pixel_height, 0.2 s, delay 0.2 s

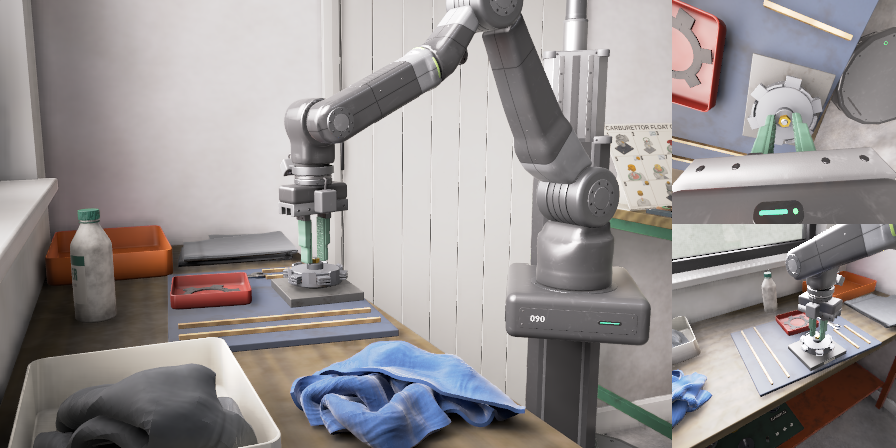R -39 234 1109, 0 100 1, 80 0 60, 22. Camera 312, 0 16 99, 100 1 0

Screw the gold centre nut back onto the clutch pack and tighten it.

R314254078499434500499
